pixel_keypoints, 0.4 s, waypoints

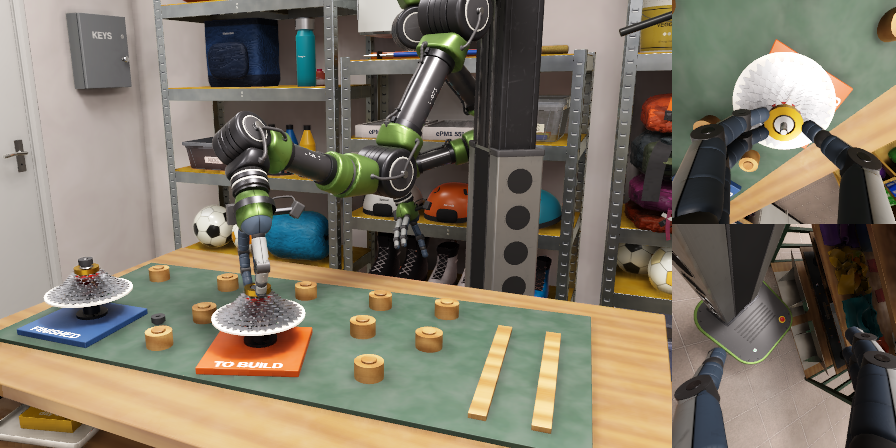R 228 72 1774, 10 93 -34, -59 -22 -78, 126, tips 0 -75 146, 12 74 147, -12 74 147. L -129 95 976, 2 97 25, 32 23 -92, 35, tips 0 28 145, 12 -24 146, -12 -24 147. Base. Camera 1352, -2 -97 -24

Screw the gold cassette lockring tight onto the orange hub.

R570479500587541500563527500i500500500m500500500 L417478501413591508428580492t500495499i500503499m500504499 B500500500
